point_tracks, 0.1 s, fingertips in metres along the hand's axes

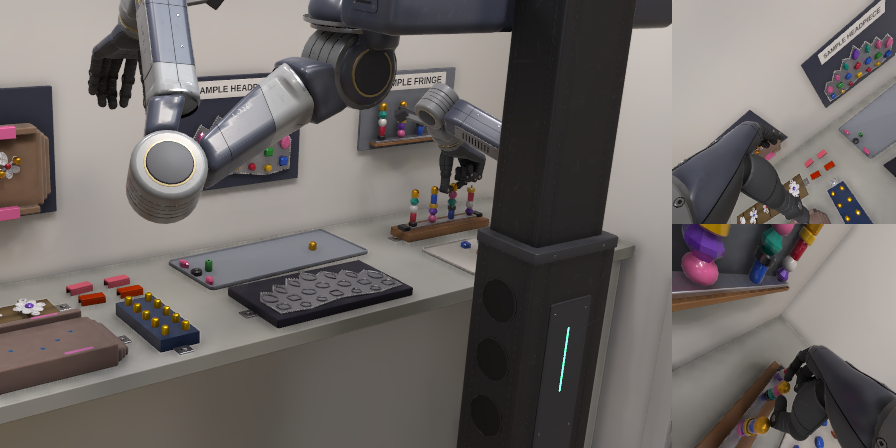R 249 -66 1959, -2 94 35, 62 -26 74, 12, tips 17 27 107, 18 65 108, 7 43 67, -10 40 59, -21 40 54. L -300 -174 1392, -5 95 31, 57 28 -77, 96, tips 15 12 123, 21 -106 124, 4 -106 125, -13 -107 122, -28 -104 102. Base. Camera 1434, 6 -95 -31
0: (457.7, 135.9, 1.918)
1: (449.7, 193.2, 1.948)
2: (457.8, 189.6, 1.971)
3 thumb: (0.017, 0.027, 0.107)
4 index: (0.018, 0.065, 0.108)
5 middle: (0.007, 0.043, 0.067)
6 ring: (-0.010, 0.040, 0.059)
7 little: (-0.021, 0.040, 0.054)
10: (132.8, 24.6, 1.354)
11: (150.0, 113.9, 1.347)
12: (118.9, 99.3, 1.436)
13 thumb: (0.015, 0.012, 0.123)
14 index: (0.021, -0.106, 0.124)
15 middle: (0.004, -0.106, 0.125)
16 ring: (-0.013, -0.107, 0.122)
17 little: (-0.028, -0.104, 0.102)
base: (0.000, 0.000, 0.000)

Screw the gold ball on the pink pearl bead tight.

0: (457.8, 136.1, 1.919)
1: (450.5, 193.5, 1.947)
2: (456.3, 189.3, 1.975)
4 index: (0.017, 0.067, 0.107)
5 middle: (0.006, 0.043, 0.072)
6 ring: (-0.010, 0.040, 0.064)
7 little: (-0.020, 0.038, 0.057)
10: (132.5, 24.7, 1.355)
11: (149.6, 114.0, 1.347)
12: (118.6, 99.4, 1.437)
